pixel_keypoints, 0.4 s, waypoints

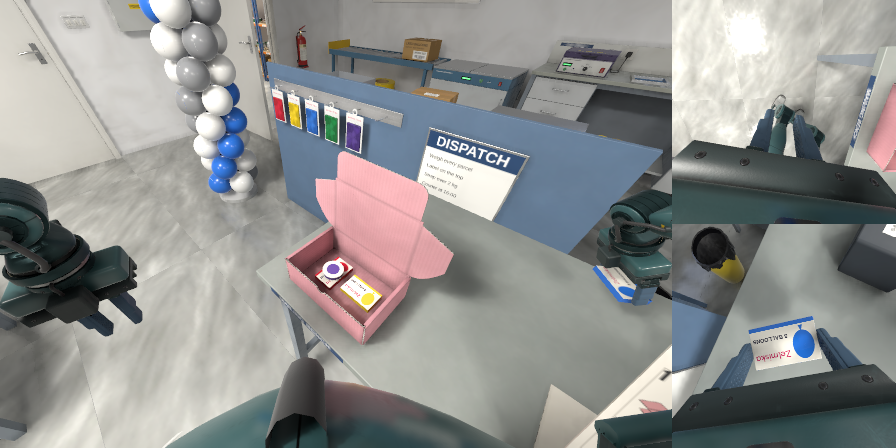R 630 124 551, 46 70 55, -12 66 -74, 87. L -331 148 384, 0 75 66, 86 -34 39, 28. Base. Head -6 42. Camera 1359, 0 -74 -67

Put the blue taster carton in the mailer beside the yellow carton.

R778502287740536341787599325 L230569499 B500500500
